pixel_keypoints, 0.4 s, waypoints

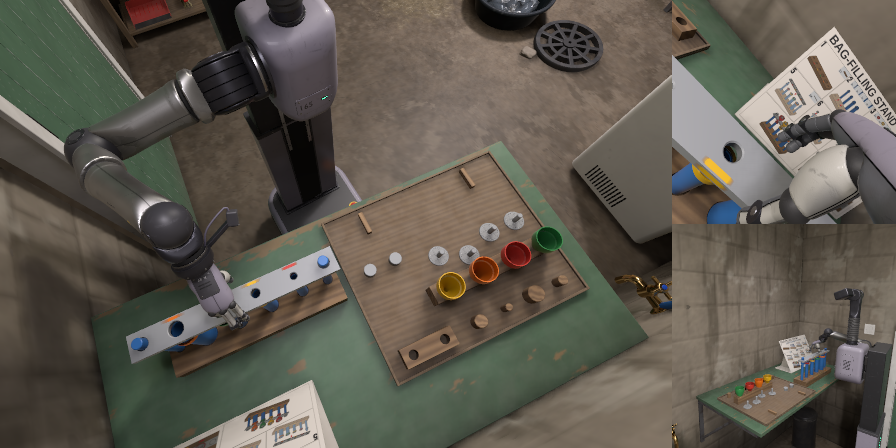R -187 140 647, 7 35 93, 40 85 -34, 67, tips 13 -1 105, 20 80 106, 5 79 106, -8 34 56. Base. Camera 869, -3 -36 -93

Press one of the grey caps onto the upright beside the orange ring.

R428556479437551482452611485t500507500i500496500m500496500r500500500 B500500500
